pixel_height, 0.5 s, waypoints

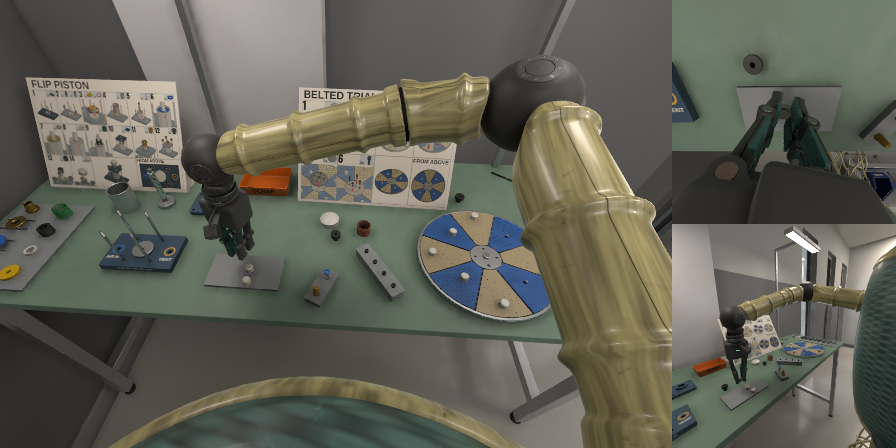R -214 537 438, 0 100 0, 93 0 -38, 14. Base. Head 17 47. Camera 604, 0 73 69, 100 0 0

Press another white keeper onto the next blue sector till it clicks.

R323249074500500500486 B500500500 E500500
